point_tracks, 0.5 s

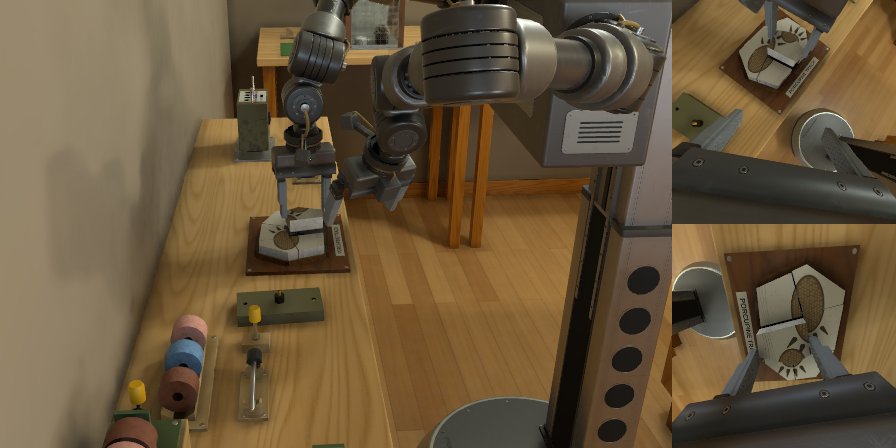R -59 -29 1384, 0 90 44, -97 10 -22, 68. L 41 -24 1226, -24 59 77, 87 -22 44, 110. Camera 646, 0 -90 -43
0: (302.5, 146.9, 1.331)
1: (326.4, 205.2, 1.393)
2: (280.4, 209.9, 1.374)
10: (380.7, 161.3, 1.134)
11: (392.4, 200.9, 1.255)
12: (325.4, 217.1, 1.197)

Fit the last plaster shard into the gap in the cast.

0: (302.8, 151.4, 1.336)
1: (324.1, 209.6, 1.397)
2: (283.4, 213.7, 1.380)
10: (380.6, 161.1, 1.134)
11: (392.3, 200.7, 1.255)
12: (325.3, 216.9, 1.198)
